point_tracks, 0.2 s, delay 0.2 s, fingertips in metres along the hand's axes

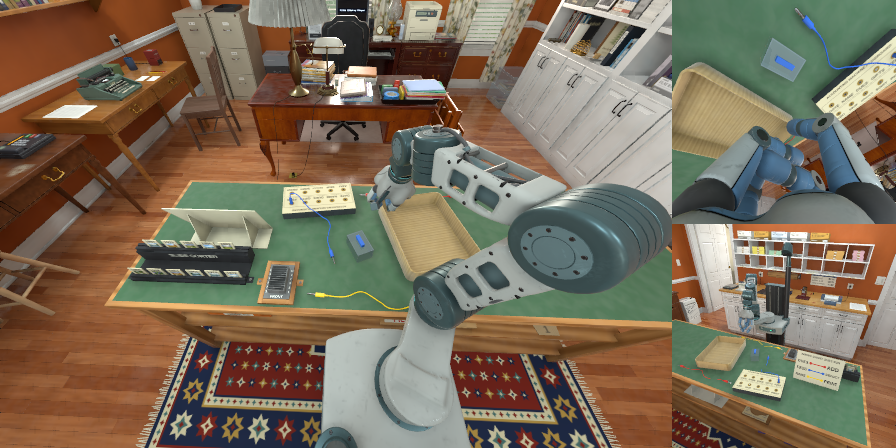R 154 -66 693, -1 34 94, -10 -94 34, 0, tips 0 19 132, 18 0 158, 0 -19 97, -18 0 157. Base. Head 1 51. Camera 752, 0 -63 -77
0: (394.8, 181.6, 0.580)
1: (385.4, 204.5, 0.690)
2: (384.3, 198.6, 0.696)
3 thumb: (0.000, 0.019, 0.132)
4 index: (0.018, 0.000, 0.158)
5 middle: (0.000, -0.019, 0.097)
6 ring: (-0.018, 0.000, 0.157)
base: (0.000, 0.000, 0.000)
head: (0.025, 0.886)

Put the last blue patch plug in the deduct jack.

0: (360.0, 186.3, 0.665)
1: (361.4, 217.7, 0.743)
2: (359.7, 213.8, 0.757)
3 thumb: (0.000, 0.026, 0.125)
4 index: (0.019, 0.000, 0.157)
5 middle: (0.000, -0.023, 0.098)
head: (0.022, 0.886)
